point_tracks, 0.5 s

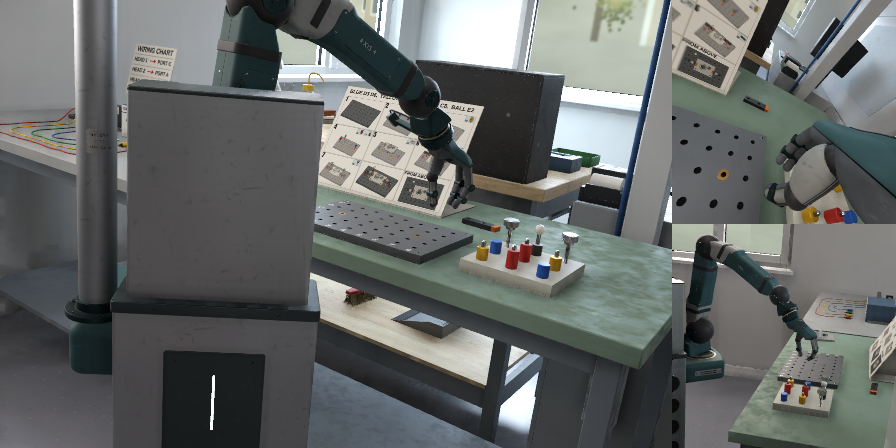R 215 -48 1353, -14 92 36, 89 -4 45, 29, tips 15 24 124, 21 68 125, 4 69 126. Base. Camera 1272, 9 -96 -28
0: (455.0, 140.6, 1.310)
1: (432.8, 199.1, 1.342)
2: (453.0, 198.4, 1.364)
3: (0.015, 0.024, 0.124)
4: (0.021, 0.068, 0.125)
5: (0.004, 0.069, 0.126)
base: (0.000, 0.000, 0.000)

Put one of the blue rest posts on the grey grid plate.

0: (509.2, 158.5, 1.271)
1: (484.6, 217.7, 1.308)
2: (507.2, 217.9, 1.323)
